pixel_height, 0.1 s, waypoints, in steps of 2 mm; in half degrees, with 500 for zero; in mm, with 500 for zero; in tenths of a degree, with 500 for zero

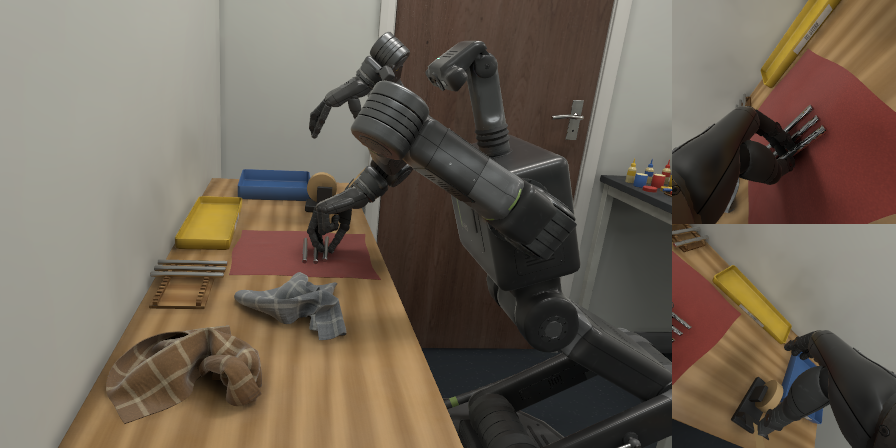R 18 207 1311, -2 98 17, -100 0 -8, 96, tips 15 -12 123, 21 106 124, 4 106 125, -13 107 122, -28 104 102. L 3 414 1087, -12 97 -22, 99 13 2, 5, tips 15 -38 124, 24 -57 126, 7 -58 125, -10 -43 56, -22 -42 51. Base. Camera 1231, 2 32 95, 100 -6 0

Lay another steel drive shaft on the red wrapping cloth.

R338133512499500500500 L322245408500500500495t502483494i498511496m499507497r500500500l501501501 B500500500
